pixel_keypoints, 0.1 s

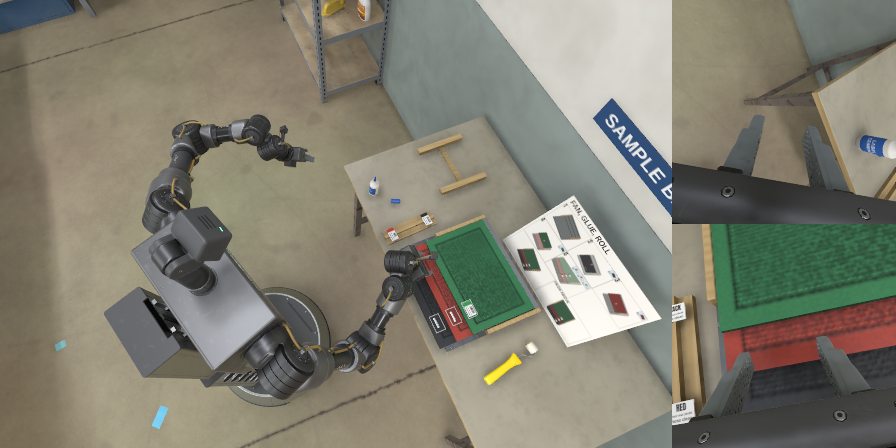R 310 139 1354, 56 11 82, 38 85 -37, 64. L -115 -251 1498, 51 4 86, 85 12 -51, 40. Base. Camera 2161, -3 -38 -92

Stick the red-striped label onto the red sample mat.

R557534522565522521576553522 L451393500 B500500500
